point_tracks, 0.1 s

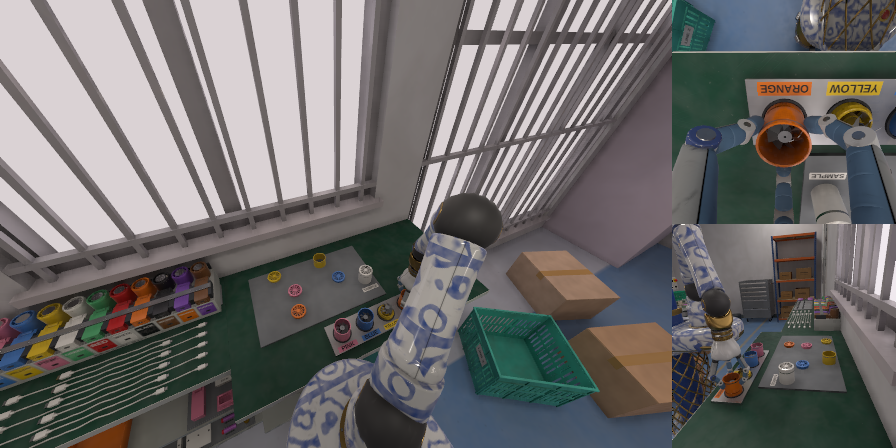R 268 272 834, 0 77 63, -100 -6 8, 49, tips 0 -32 146, 28 16 146, -29 16 146. Base. Camera 1549, 0 -77 -63
0: (414.2, 276.0, 0.758)
1: (416.5, 296.9, 0.832)
2: (397.5, 295.3, 0.837)
3: (0.000, -0.032, 0.146)
4: (0.028, 0.016, 0.146)
5: (-0.029, 0.016, 0.146)
base: (0.000, 0.000, 0.000)

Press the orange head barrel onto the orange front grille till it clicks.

0: (413.9, 276.7, 0.761)
1: (414.1, 297.3, 0.835)
2: (399.5, 296.1, 0.839)
3: (0.000, 0.002, 0.128)
4: (-0.010, -0.006, 0.119)
5: (0.011, -0.008, 0.118)
